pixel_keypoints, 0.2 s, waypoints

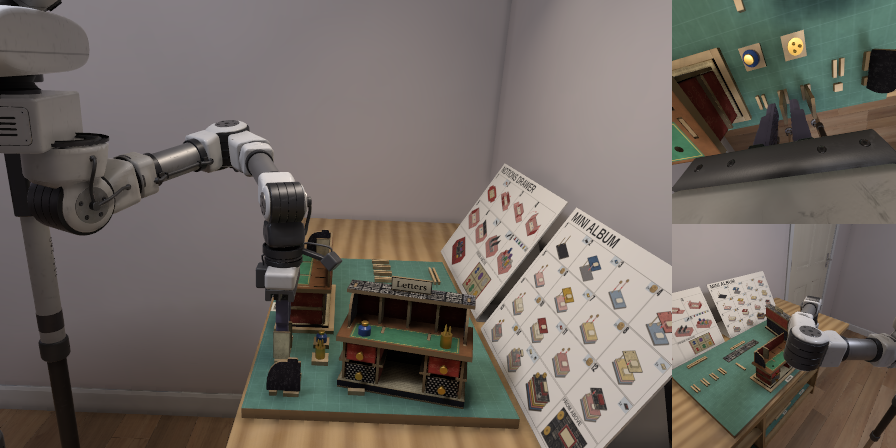R -92 179 914, -3 96 29, -2 29 -96, 18. Base. Camera 506, 3 -96 -29

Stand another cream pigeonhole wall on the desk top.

R447554500448647491446655509 B500500500
